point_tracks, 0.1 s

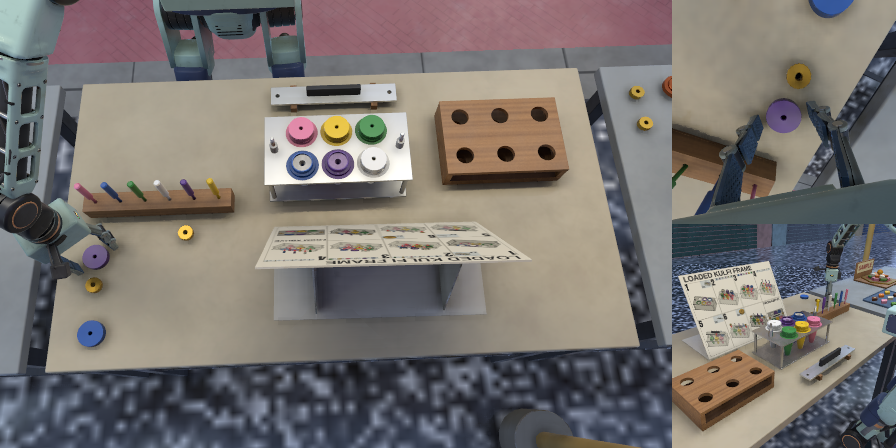R -488 62 1030, 0 32 95, -77 61 -21, 69. Base. Camera 1022, 1 -32 -95
0: (60.9, 236.0, 0.916)
1: (110.2, 240.1, 1.039)
2: (71.5, 267.7, 1.020)
base: (0.000, 0.000, 0.000)

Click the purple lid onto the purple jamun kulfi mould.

0: (60.9, 236.0, 0.916)
1: (104.3, 244.4, 1.036)
2: (77.7, 263.4, 1.024)
